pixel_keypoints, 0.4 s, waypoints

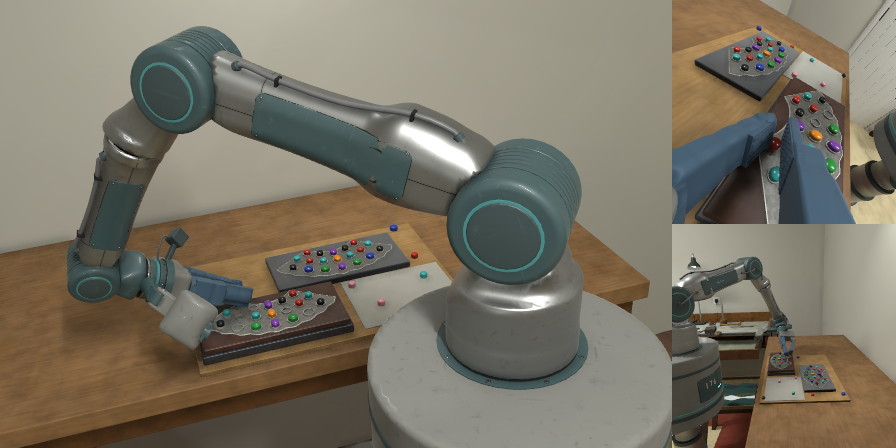R -153 117 1290, 82 21 53, 47 27 -84, 10. Base. Camera 755, -8 -88 -47

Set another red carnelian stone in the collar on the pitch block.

R340592502404605501410614504 B500500500
